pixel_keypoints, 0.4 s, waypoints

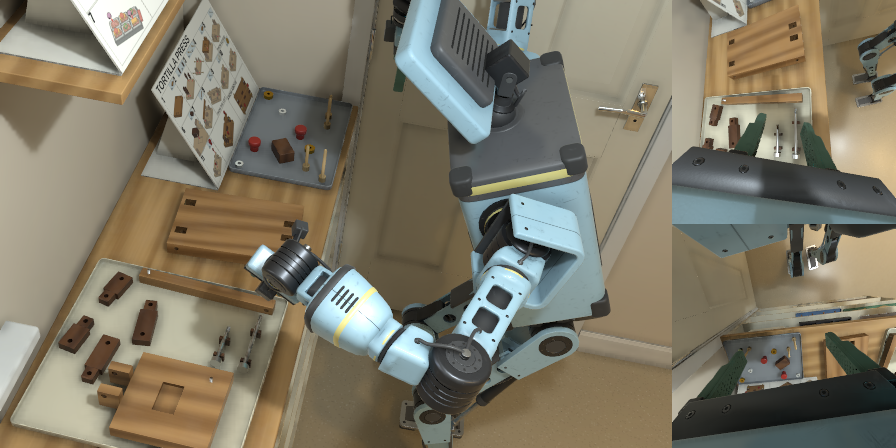R 138 -339 1827, -10 70 70, -6 70 -71, 110. L -125 106 1544, -24 17 96, 79 60 9, 49. Base. Camera 1380, 10 -70 -71

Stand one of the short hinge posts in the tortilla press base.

R570199500561245500561295500 L444572500447599500418567500 B517554449
